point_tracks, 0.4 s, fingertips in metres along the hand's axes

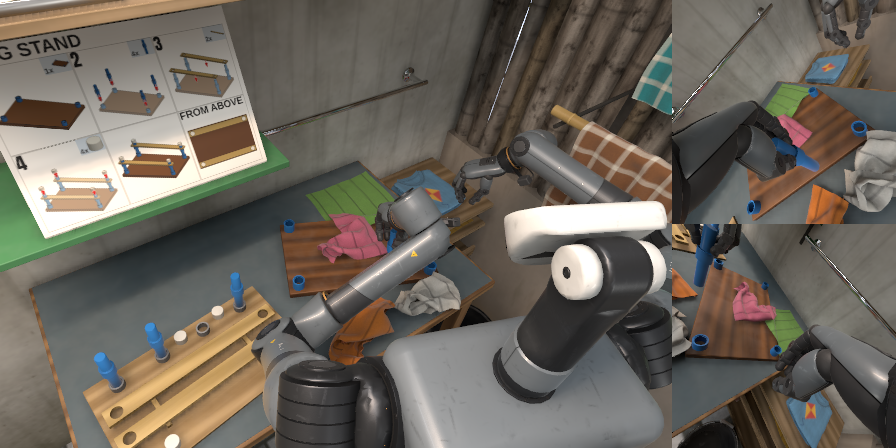R 349 -69 1173, -7 70 71, -92 -32 22, 10, tips 17 33 124, 25 60 125, 6 60 125, -14 60 121. L 134 35 1027, -7 70 71, 13 71 -69, 13, tips 18 -31 123, 25 -61 125, 6 -60 125, -13 -55 121. Base. Camera 1730, 7 -70 -71
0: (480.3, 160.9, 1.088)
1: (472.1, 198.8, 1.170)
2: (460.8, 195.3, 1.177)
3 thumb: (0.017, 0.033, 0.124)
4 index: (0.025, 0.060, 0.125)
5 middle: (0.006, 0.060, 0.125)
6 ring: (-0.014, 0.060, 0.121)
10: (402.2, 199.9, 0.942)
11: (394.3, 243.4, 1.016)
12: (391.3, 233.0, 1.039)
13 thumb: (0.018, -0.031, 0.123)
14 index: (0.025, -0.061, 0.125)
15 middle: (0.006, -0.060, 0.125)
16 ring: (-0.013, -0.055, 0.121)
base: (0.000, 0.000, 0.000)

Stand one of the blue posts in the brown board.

0: (484.4, 155.5, 1.096)
1: (476.0, 193.4, 1.178)
2: (464.5, 189.8, 1.186)
10: (433.7, 194.1, 0.968)
11: (423.2, 234.7, 1.047)
12: (421.6, 228.6, 1.061)
13 thumb: (0.021, -0.057, 0.113)
14 index: (0.024, -0.045, 0.119)
15 middle: (0.006, -0.046, 0.117)
